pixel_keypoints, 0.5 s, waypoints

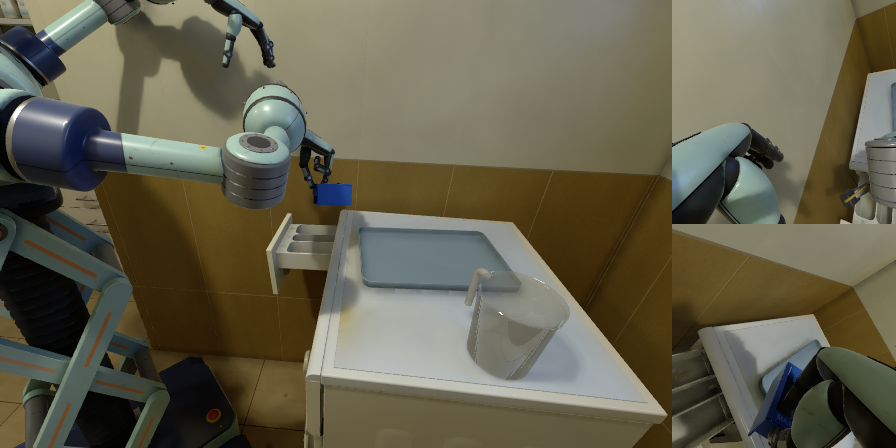R -48 -102 798, -1 98 20, 94 -5 32, 3, tips 15 34 124, 16 59 125, 7 45 63, -10 42 56. L -207 -386 754, -3 87 49, -76 30 -58, 96, tips 15 12 123, 21 -106 124, 4 -106 125, -13 -107 122. Camera 1312, 3 -87 -49

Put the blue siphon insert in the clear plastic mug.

R501364430499442396504443400t501508497i501493498m500500500r500500500 L408167501
